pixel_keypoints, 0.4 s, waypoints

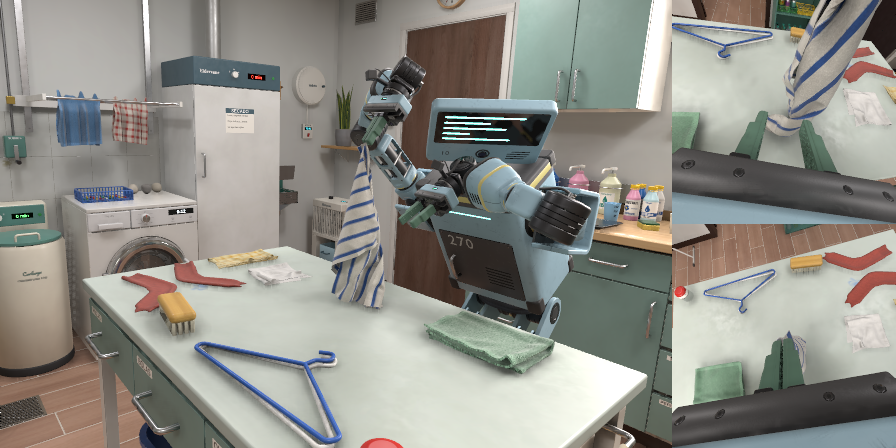R 81 -209 1186, -49 84 -24, -65 -17 75, 1. L 187 -8 1229, -76 61 -25, -43 -18 88, 40. Base. Camera 1300, 3 -98 -20

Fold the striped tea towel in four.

R557323493541380486533381491 L609458491569499491584505490
